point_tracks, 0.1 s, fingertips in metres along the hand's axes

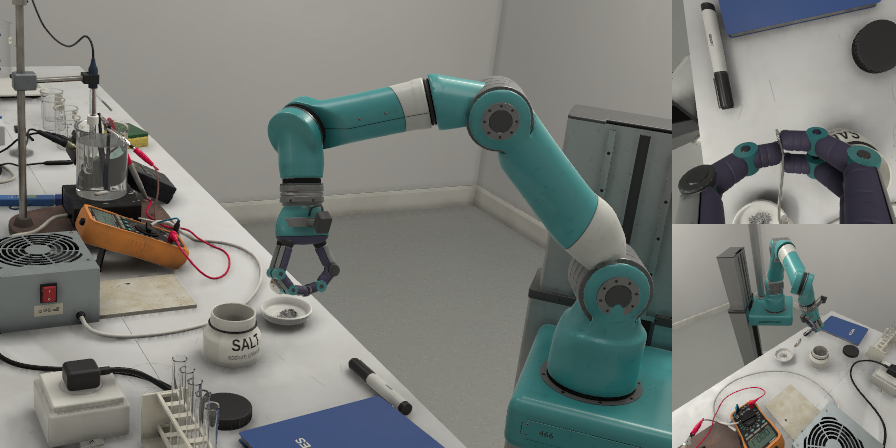R -44 99 1416, 1 100 1, -91 2 -42, 0, tips 0 -7 107, 10 3 108, -10 3 108. Camera 1592, 9 -93 -35
0: (301.0, 207.5, 1.414)
1: (309.1, 295.8, 1.420)
2: (295.4, 296.5, 1.412)
3 thumb: (0.000, -0.007, 0.107)
4 index: (0.010, 0.003, 0.108)
5 middle: (-0.010, 0.003, 0.108)

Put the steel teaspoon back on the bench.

0: (302.0, 234.0, 1.392)
1: (315.4, 317.8, 1.425)
2: (302.6, 321.1, 1.416)
3 thumb: (0.000, 0.007, 0.098)
4 index: (0.010, -0.011, 0.098)
5 middle: (-0.010, -0.010, 0.099)
